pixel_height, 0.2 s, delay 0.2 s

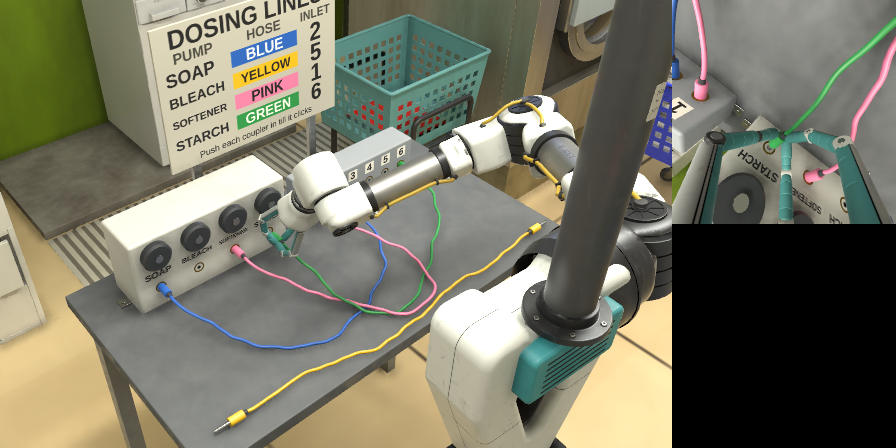R -114 971 1134, -31 85 42, -68 12 -72, 7, tips 0 -15 198, 5 5 197, -4 7 198. Base. Camera 1024, 0 63 78, 100 0 0

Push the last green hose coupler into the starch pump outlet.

R271235053500500500526t500528489i471481483m530478482 B500500500
